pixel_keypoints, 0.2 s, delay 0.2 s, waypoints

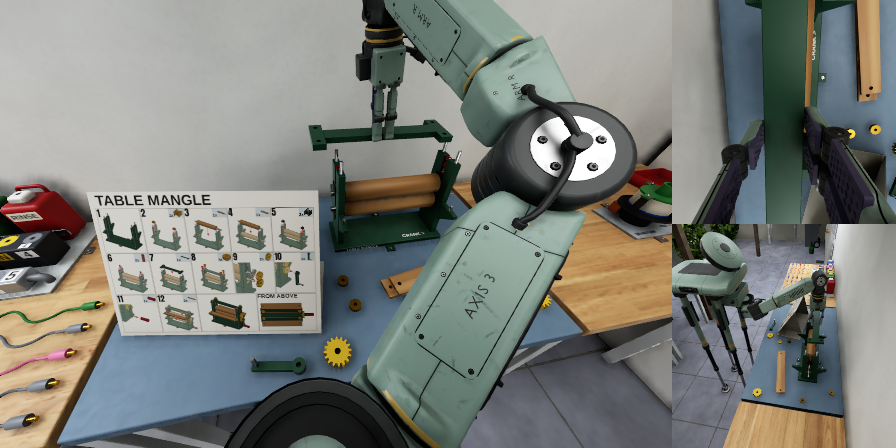R 95 -212 513, 9 67 74, 18 72 -67, 35. Base. Camera 514, 0 -73 -68

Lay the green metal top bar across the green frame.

R565273528560364492563369537 B500500500
